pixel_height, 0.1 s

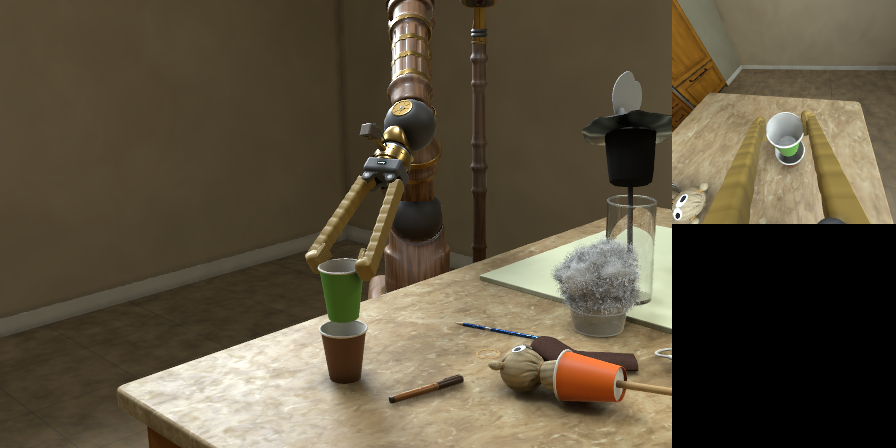R -10 463 1467, -42 59 -69, -85 0 52, 72. Camera 669, -1 26 97, 100 4 0

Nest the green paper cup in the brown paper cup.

R340264202500500500499
